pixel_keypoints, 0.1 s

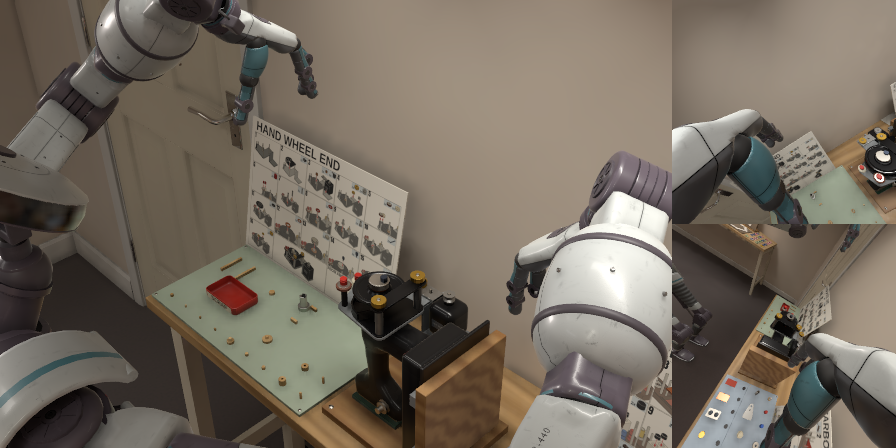R 300 136 1174, 14 89 43, -57 -29 77, 85, tips 21 -14 152, 22 129 153, 8 54 93. L -100 -204 1406, 4 83 56, -75 40 -53, 119, tips 21 14 152, 30 -130 154, 6 -130 154. Base. Camera 1948, -4 -83 -56

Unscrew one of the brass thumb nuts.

R712532500743667502687626499t500500500i500500500m500500500 L433217499405339500472300498 B500500500
